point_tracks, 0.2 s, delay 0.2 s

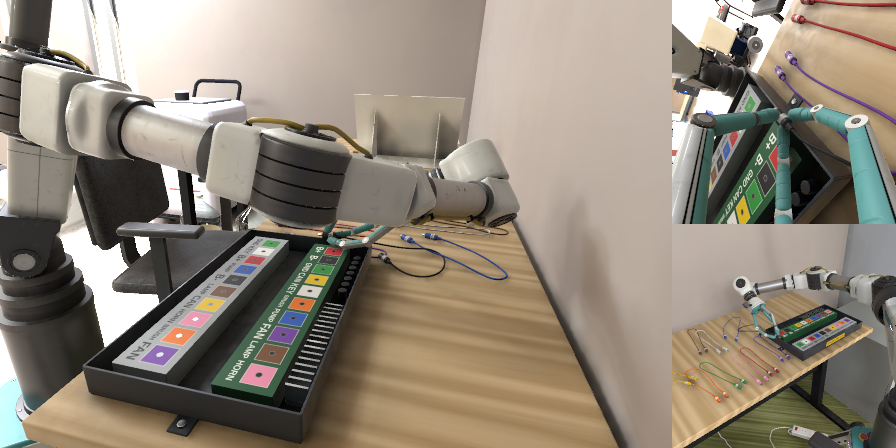R -6 22 775, -84 40 37, 49 85 19, 11, tips 0 -13 199, 10 6 199, -10 5 199. Base. Camera 346, 2 -93 -36
0: (386.6, 208.6, 0.730)
1: (328.2, 227.4, 0.772)
2: (336.1, 240.8, 0.778)
3: (0.000, -0.013, 0.199)
4: (0.010, 0.006, 0.199)
5: (-0.010, 0.005, 0.199)
base: (0.000, 0.000, 0.000)

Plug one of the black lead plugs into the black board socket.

0: (386.6, 208.6, 0.730)
1: (329.7, 229.9, 0.773)
2: (334.7, 238.5, 0.777)
3: (0.000, -0.010, 0.199)
4: (0.006, 0.003, 0.198)
5: (-0.007, 0.003, 0.198)
